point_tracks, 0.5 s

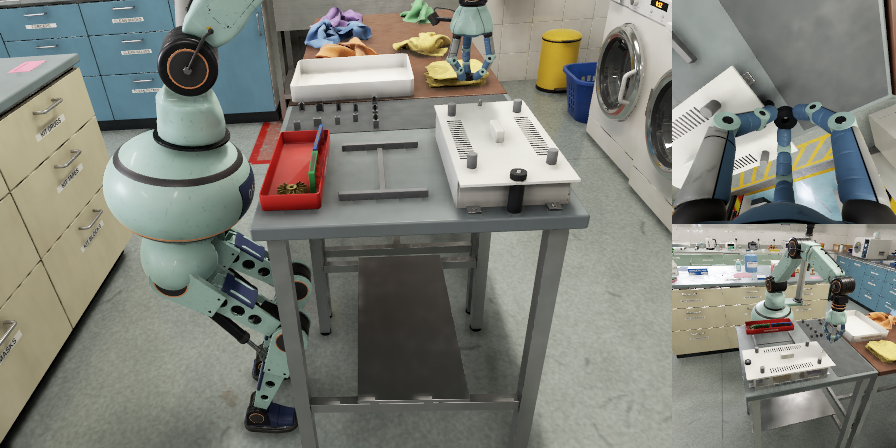R 303 -345 1228, 7 84 54, 89 -30 35, 20, tips 0 -17 146, 17 10 146, -16 9 146. Base. Camera 513, -7 -84 -54
0: (471.0, 17.3, 1.163)
1: (460.4, 74.0, 1.220)
2: (474.5, 70.5, 1.235)
3: (0.000, -0.017, 0.146)
4: (0.017, 0.010, 0.146)
5: (-0.016, 0.009, 0.146)
base: (0.000, 0.000, 0.000)

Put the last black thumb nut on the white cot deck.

0: (476.8, 18.5, 1.144)
1: (474.0, 76.0, 1.198)
2: (472.0, 72.5, 1.219)
3: (0.000, -0.008, 0.142)
4: (0.005, 0.003, 0.140)
5: (-0.005, 0.003, 0.140)
